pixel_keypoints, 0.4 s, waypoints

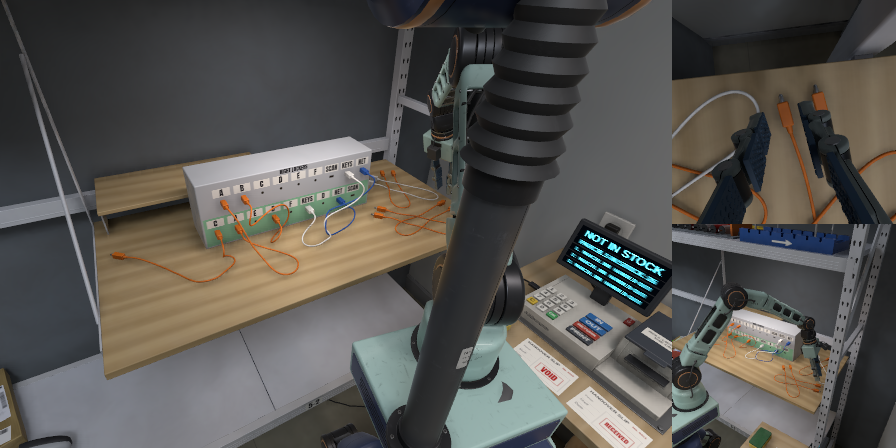R 330 -120 1113, 22 68 70, 63 45 -63, 30. Camera 583, 4 -83 -56

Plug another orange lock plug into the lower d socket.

R602418530596457527609468529
